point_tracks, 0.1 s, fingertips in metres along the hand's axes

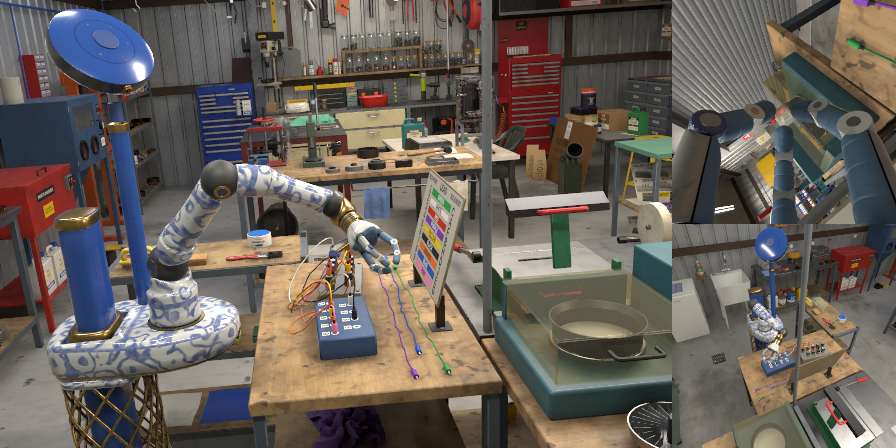R 132 99 1558, 55 61 -58, 56 25 79, 17, tips 0 -17 146, 14 8 146, -14 8 147. Base. Camera 1685, -7 -96 -27
0: (360.3, 233.0, 1.627)
1: (384.1, 261.1, 1.543)
2: (391.6, 264.1, 1.573)
3 thumb: (0.000, -0.017, 0.146)
4 index: (0.014, 0.008, 0.146)
5 middle: (-0.014, 0.008, 0.147)
base: (0.000, 0.000, 0.000)

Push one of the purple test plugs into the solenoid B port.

0: (371.4, 247.0, 1.628)
1: (392.2, 278.9, 1.545)
2: (397.0, 284.0, 1.576)
3 thumb: (0.000, -0.017, 0.147)
5 middle: (-0.015, 0.008, 0.147)
